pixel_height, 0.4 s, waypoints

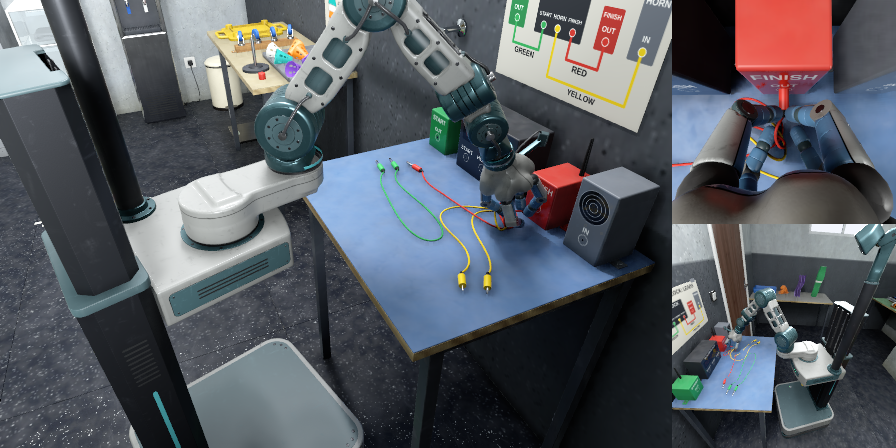R 371 569 825, 46 87 18, -31 35 -89, 23, tips 0 -16 157, 15 0 157, 0 26 158, -27 0 158. Base. Camera 614, -2 58 81, 100 4 0

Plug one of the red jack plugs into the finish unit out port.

R513204064501500499501t500499500i501500500m500500500r499500500 B500500500
